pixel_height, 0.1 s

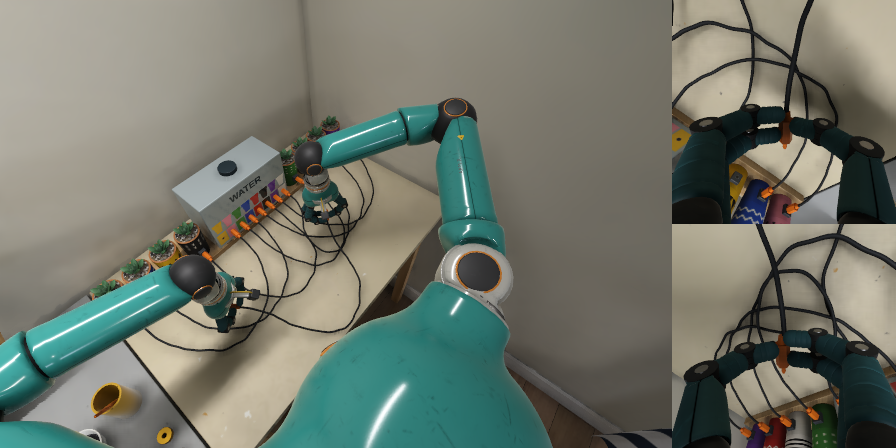R -38 697 534, 10 99 9, -96 12 -24, 5, tips 0 -13 130, 12 8 131, -12 10 131. L -242 696 279, -1 98 18, -7 18 -98, 5, tips 0 14 130, 12 -7 131, -12 -10 131. Base. Camera 786, -1 81 59, 100 2 0

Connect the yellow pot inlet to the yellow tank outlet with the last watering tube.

R308223085500487498495t500514490i500488492m500488493 L226300088504513499495t500483488i500512492m500513493 B500500500
